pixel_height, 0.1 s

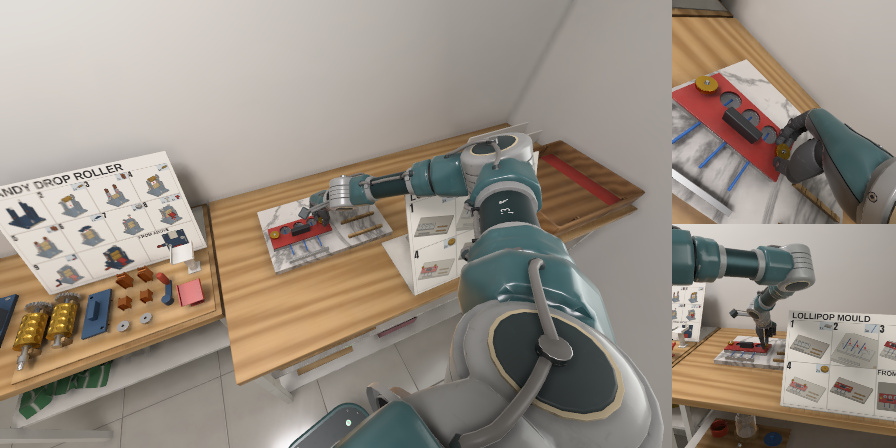R -47 646 537, 1 100 1, -53 0 85, 18, tips 14 30 124, 24 62 124, 6 66 125, -10 42 57, -22 42 52. Base. Head -34 51. Camera 699, 0 78 63, 100 0 0

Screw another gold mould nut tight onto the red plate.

R321219054500507500485t508528489i498489496m499484493r500501499l500501499 B500500500
